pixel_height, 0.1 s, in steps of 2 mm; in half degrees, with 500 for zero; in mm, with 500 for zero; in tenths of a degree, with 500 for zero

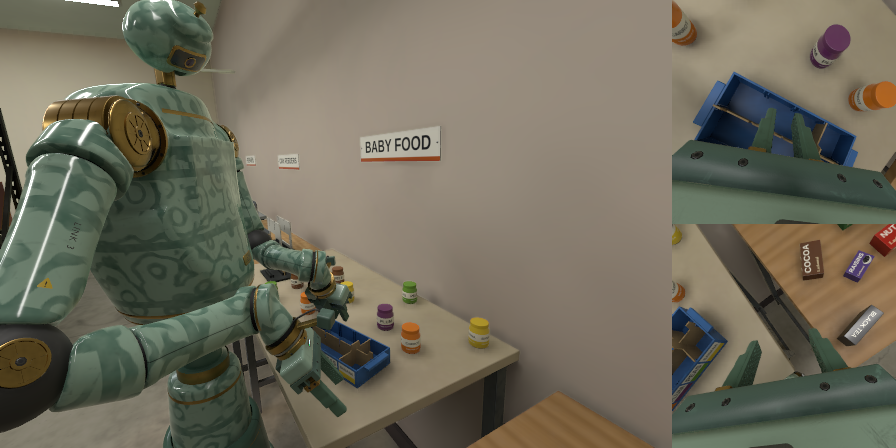R -21 410 485, 58 82 4, 5 1 -100, 64. L -12 434 802, 28 86 43, 85 -2 -52, 22. Base. Camera 1388, -1 21 98, 100 5 0

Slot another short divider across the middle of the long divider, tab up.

R336390488 L331306477499481502500 B500500500
